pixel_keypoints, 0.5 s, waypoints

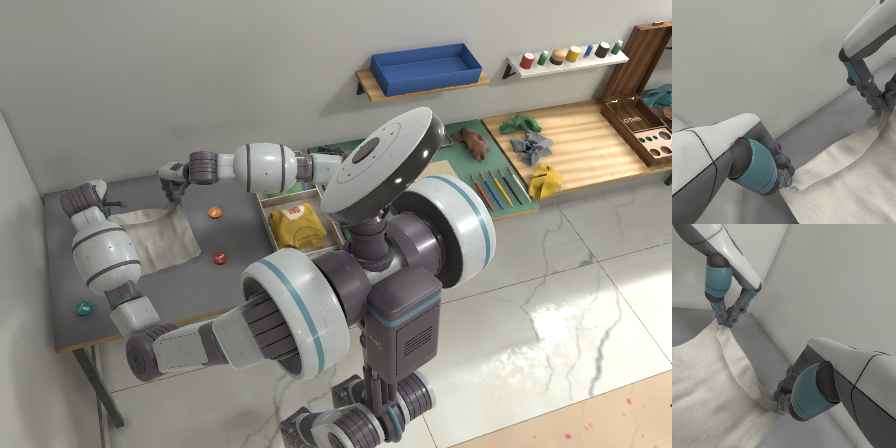R -505 -87 1809, -17 57 81, -76 -60 26, 0, tips 19 51 153, 31 59 154, 5 63 156. L -697 -33 1744, -12 55 83, 28 82 -50, 0, tips 21 -51 154, 31 -61 154, 4 -62 155. Base. Camera 1531, 10 -61 -78

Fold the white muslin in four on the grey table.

R336420499342461499335453500t506532486i497480490m502488493 L260446499269486499269478499t504468485i497521490m502510494 B500500500
